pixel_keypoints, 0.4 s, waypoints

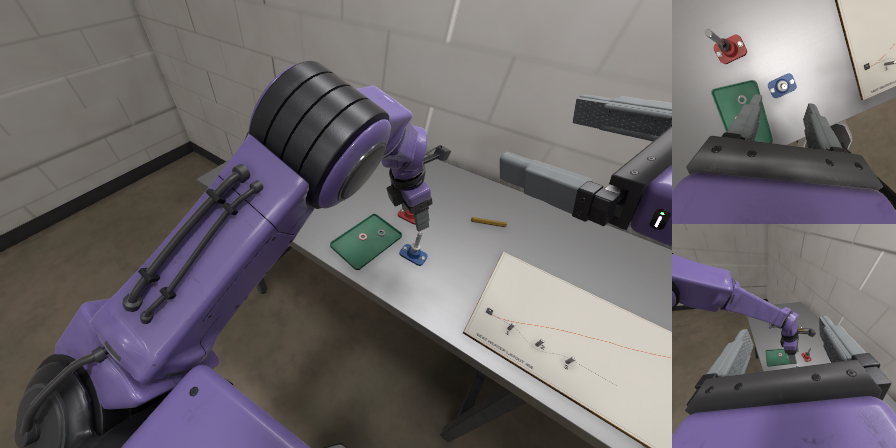R 212 -82 292, -46 -48 74, 80 -58 13, 94. L 186 -22 704, 31 56 77, 31 70 -64, 60. Camera 1498, 0 -68 -74

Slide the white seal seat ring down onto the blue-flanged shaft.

done
